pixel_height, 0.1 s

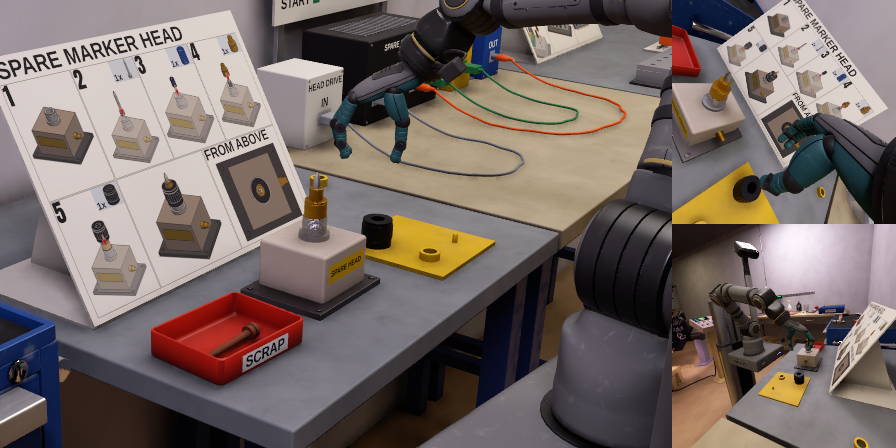R 63 399 1305, -1 100 0, -98 -1 21, 48, tips 13 9 105, 20 70 105, 6 70 105. Base. Camera 536, 2 36 93, 100 -5 0

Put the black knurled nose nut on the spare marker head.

R378183087501486499501t500500500i500500500m500499500 B500500500
